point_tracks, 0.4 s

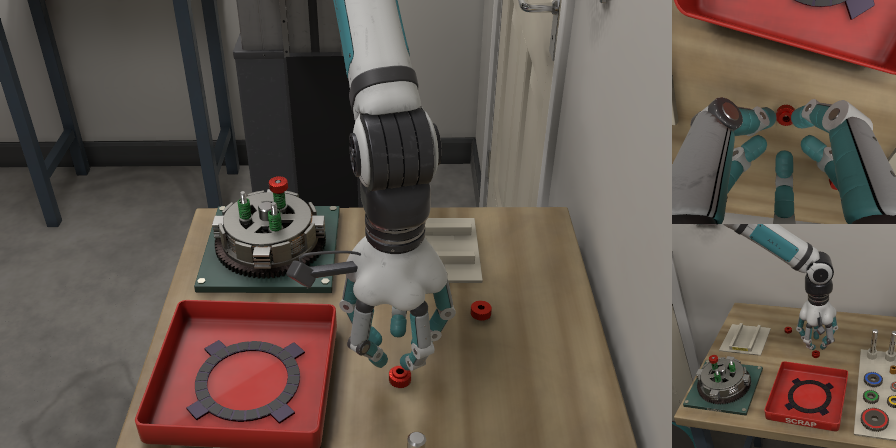R 67 132 905, 5 80 60, 71 -45 55, 35, tips 0 -26 146, 24 -8 147, 15 20 147, -15 21 147, -24 -8 147. Base. Camera 1562, -5 -80 -59
0: (394.4, 258.0, 0.833)
1: (378.1, 354.9, 0.890)
2: (411.0, 328.7, 0.920)
3: (0.000, -0.026, 0.146)
4: (0.024, -0.008, 0.147)
5: (0.015, 0.020, 0.147)
6: (-0.015, 0.021, 0.147)
7: (-0.024, -0.008, 0.147)
base: (0.000, 0.000, 0.000)

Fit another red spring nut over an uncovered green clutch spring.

0: (395.3, 262.0, 0.838)
1: (379.8, 358.9, 0.894)
2: (411.0, 331.7, 0.925)
4: (0.025, -0.008, 0.147)
